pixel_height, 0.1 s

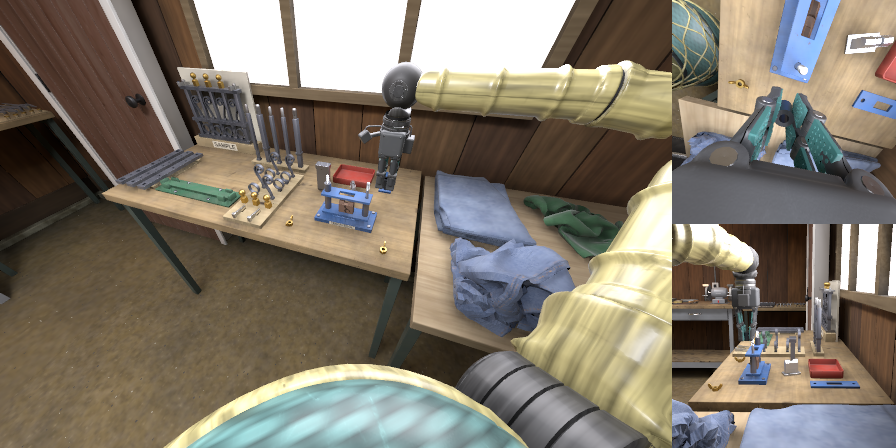R 141 336 550, 0 100 1, 32 -1 95, 17. Base. Head -21 42. Camera 514, 0 67 74, 100 0 0

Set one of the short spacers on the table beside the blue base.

R396194141499500500491 B500500500
